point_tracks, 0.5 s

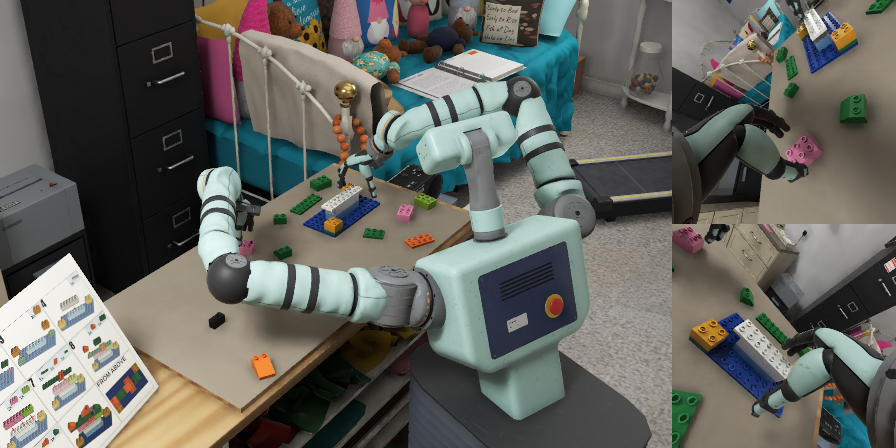R 51 -86 2041, 1 85 53, -82 -30 49, 80, tips 13 -8 104, 20 85 105, 5 84 106. L -211 23 1926, 1 85 52, -18 51 -84, 50, tips 13 -8 105, 20 -71 106, 6 -71 105. Base. Camera 1092, -1 -85 -53
0: (356.5, 142.8, 1.977)
1: (373.6, 193.3, 2.016)
2: (339.3, 181.8, 2.065)
3: (0.013, -0.008, 0.104)
4: (0.020, 0.085, 0.105)
5: (0.005, 0.084, 0.106)
10: (238.8, 186.9, 1.863)
11: (238.1, 241.2, 1.896)
12: (246.4, 225.0, 1.955)
13: (0.013, -0.008, 0.105)
14: (0.020, -0.071, 0.106)
15: (0.006, -0.071, 0.105)
base: (0.000, 0.000, 0.000)

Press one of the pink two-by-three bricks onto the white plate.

0: (390.8, 146.0, 1.978)
1: (403.4, 193.4, 2.030)
2: (375.5, 187.9, 2.053)
3: (0.013, 0.008, 0.105)
4: (0.020, 0.071, 0.106)
5: (0.005, 0.071, 0.106)
10: (239.1, 186.8, 1.863)
11: (238.4, 241.1, 1.896)
12: (246.6, 224.9, 1.955)
13: (0.013, -0.007, 0.104)
14: (0.021, -0.070, 0.106)
